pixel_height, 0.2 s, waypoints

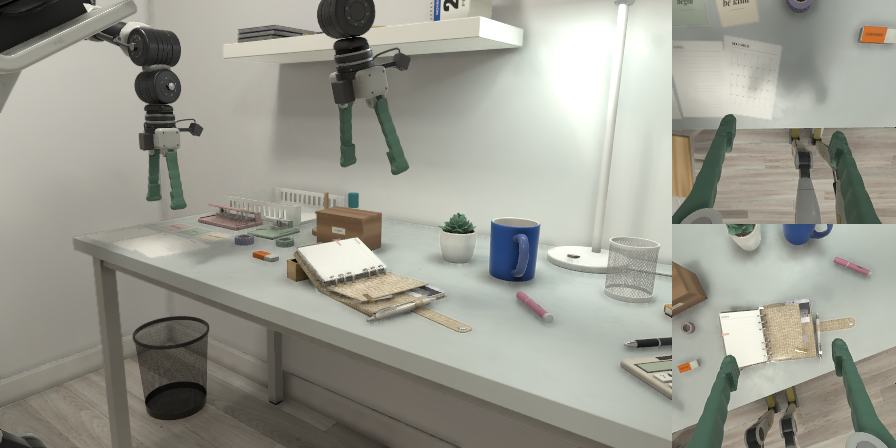R 64 97 930, 20 97 15, 60 0 -80, 124. L -387 209 1181, 0 100 0, 65 0 -76, 124. Camera 346, 0 22 98, 100 0 0

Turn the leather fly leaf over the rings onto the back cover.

done
